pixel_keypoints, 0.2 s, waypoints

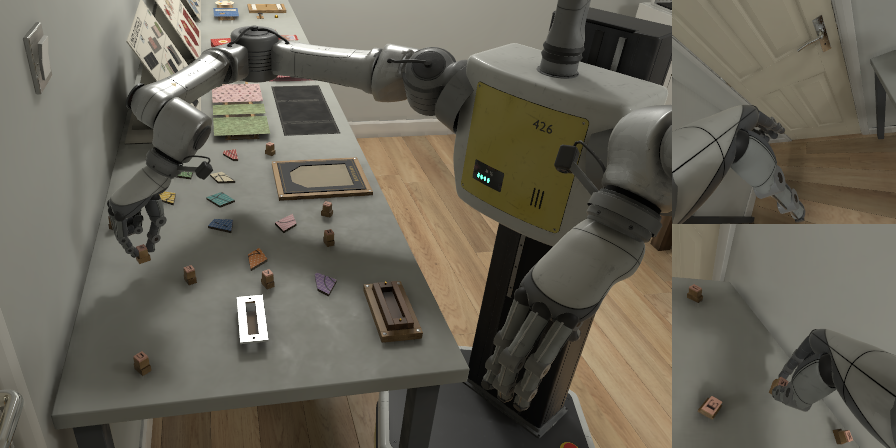R -349 42 1107, -4 84 54, -83 28 -49, 2, tips 16 38 134, 17 65 135, 7 47 74, -11 43 66. L 202 131 625, -4 84 54, 75 -34 57, 104, tips 9 10 133, 25 -112 135, 6 -113 135, -11 -113 131. Base. Camera 705, 4 -84 -54

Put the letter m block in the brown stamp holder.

R323426468338515467328516474t501510497i501490497m500500495r500502495 L725548500728651500660734500 B500500500
